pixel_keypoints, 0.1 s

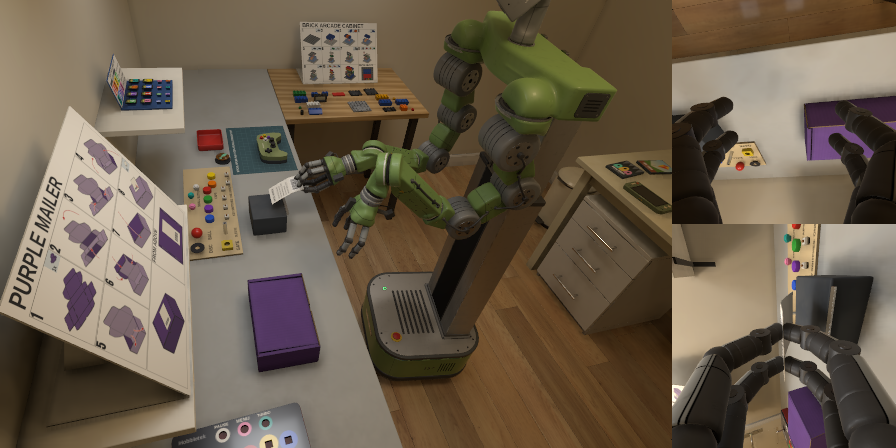R -115 -133 1345, -94 35 -1, 23 64 73, 0, tips 19 -6 145, 18 4 146, -18 5 146, -18 -6 146. L 22 39 1173, -44 68 59, 11 69 -72, 95, tips 18 55 147, 18 -55 147, -18 -55 147, -18 55 147. Base. Camera 1767, 11 -73 -68

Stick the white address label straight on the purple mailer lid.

R502401497467418500468425500t500519489i500471481m500472482r500530480 L527474500509543497504496503t500500500i500500500m500500500r500500500 B500500500
